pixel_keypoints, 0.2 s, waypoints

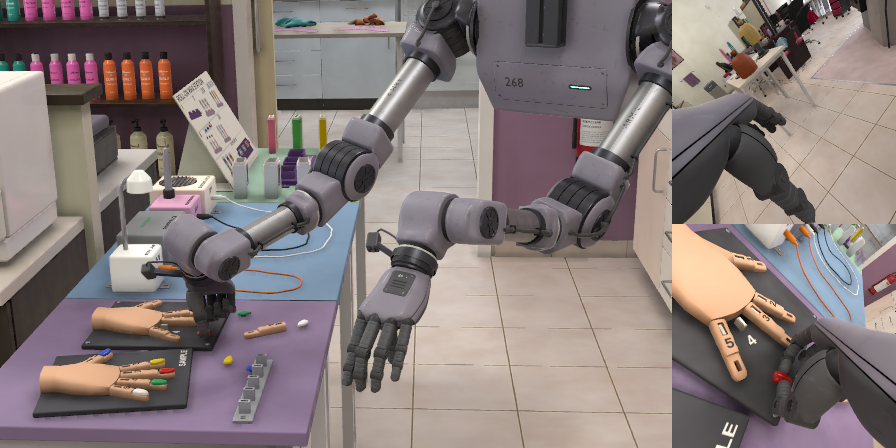R -230 200 1814, 9 98 19, 6 -19 98, 1, tips 15 34 108, 22 55 110, 5 44 68, -11 41 61, -27 38 55. L 53 194 1379, -9 97 21, 48 -14 87, 96, tips 15 12 123, 26 -105 124, 5 -106 125, -16 -106 122, -40 -102 103. Base. Camera 739, -2 -95 -30

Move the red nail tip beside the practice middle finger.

R363568503370668502372664499t502506498i500496498m500500500r500500500l500500500 L546585500i500500500m500500500 B500500500
